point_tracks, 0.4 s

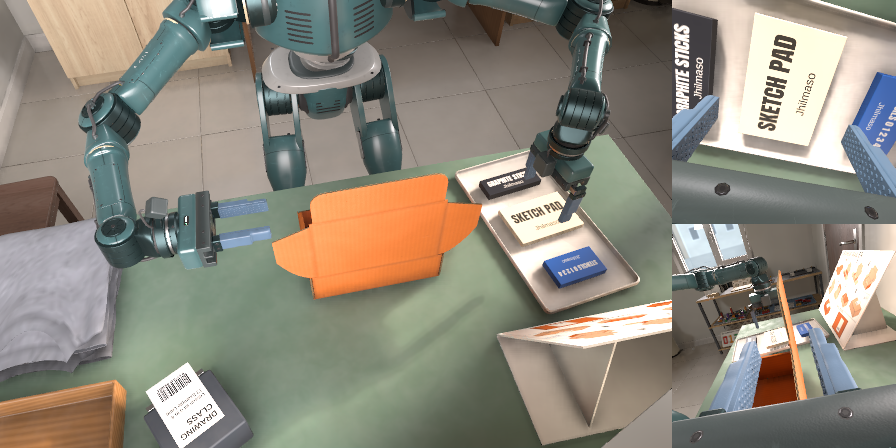R -113 -7 800, 98 -16 7, 17 76 -62, 44. L 411 -58 1028, 5 62 78, 33 73 -60, 110. Base. Camera 1617, -5 -62 -78
0: (180.5, 231.3, 0.791)
1: (258.5, 202.6, 0.820)
2: (262.1, 234.7, 0.780)
10: (564.1, 147.9, 0.934)
11: (565.8, 217.1, 0.990)
12: (527.9, 170.6, 1.067)
base: (0.000, 0.000, 0.000)

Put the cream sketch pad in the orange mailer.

0: (180.5, 231.3, 0.791)
1: (258.5, 202.7, 0.820)
2: (262.1, 234.8, 0.780)
10: (555.6, 167.4, 0.972)
11: (557.8, 232.9, 1.028)
12: (521.6, 186.9, 1.105)
